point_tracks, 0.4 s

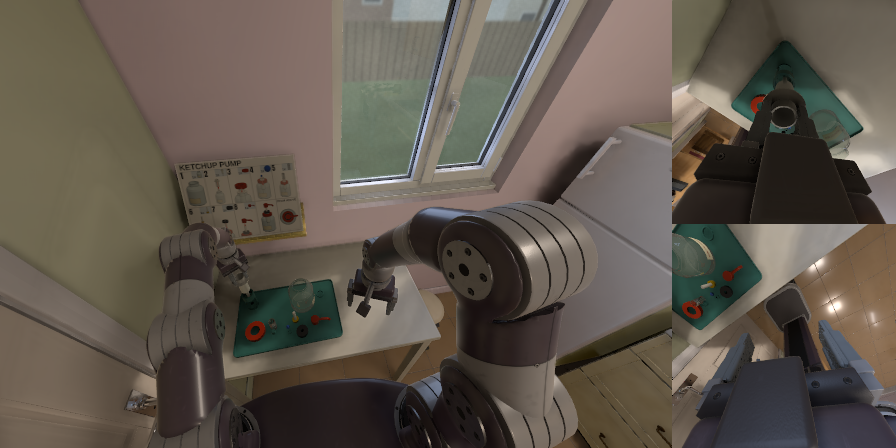R 92 222 618, -1 73 68, 97 16 -16, 94. L -381 211 883, 0 74 68, 72 -47 51, 35. Base. Camera 979, 0 -73 -68
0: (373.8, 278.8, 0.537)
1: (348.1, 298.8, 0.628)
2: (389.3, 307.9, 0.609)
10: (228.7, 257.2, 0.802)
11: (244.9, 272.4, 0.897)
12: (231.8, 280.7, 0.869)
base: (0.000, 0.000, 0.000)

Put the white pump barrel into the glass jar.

0: (373.9, 278.8, 0.537)
1: (348.1, 298.7, 0.628)
2: (389.4, 307.8, 0.609)
10: (239.0, 243.5, 0.758)
11: (252.9, 261.4, 0.852)
12: (243.3, 269.4, 0.824)
